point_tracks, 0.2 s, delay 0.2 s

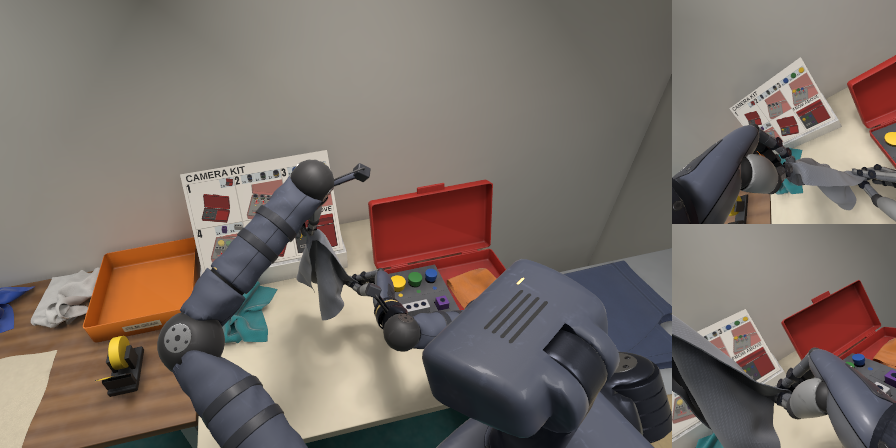R 41 140 1046, -70 3 72, 52 -68 53, 0, tips 14 41 124, 21 49 125, 2 48 126, -12 47 122, -28 49 109. L -55 14 919, 7 76 64, 41 57 -72, 0, tips 17 -47 122, 26 -57 126, 4 -53 124, -13 -49 122, -27 -51 109. Base. Camera 977, -7 -76 -64
0: (391.2, 284.3, 0.960)
1: (350.0, 283.7, 1.041)
2: (354.0, 277.5, 1.052)
3: (0.014, 0.041, 0.124)
4: (0.021, 0.049, 0.125)
5: (0.002, 0.048, 0.126)
6: (-0.012, 0.047, 0.122)
7: (-0.028, 0.049, 0.109)
10: (302.7, 183.5, 0.842)
11: (311.1, 232.5, 0.912)
12: (307.7, 227.0, 0.927)
13: (0.017, -0.047, 0.122)
14: (0.026, -0.057, 0.126)
15: (0.004, -0.053, 0.124)
16: (-0.013, -0.049, 0.122)
17: (-0.027, -0.051, 0.109)
base: (0.000, 0.000, 0.000)

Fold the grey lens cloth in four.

0: (391.2, 284.4, 0.961)
1: (350.0, 283.7, 1.041)
2: (354.1, 277.5, 1.052)
3: (0.019, 0.075, 0.106)
4: (0.019, 0.029, 0.115)
5: (0.005, 0.037, 0.120)
10: (302.8, 183.4, 0.842)
11: (311.1, 232.4, 0.912)
12: (307.7, 227.0, 0.926)
13: (0.019, -0.073, 0.107)
14: (0.019, -0.036, 0.117)
15: (0.004, -0.047, 0.121)
17: (-0.027, -0.052, 0.109)
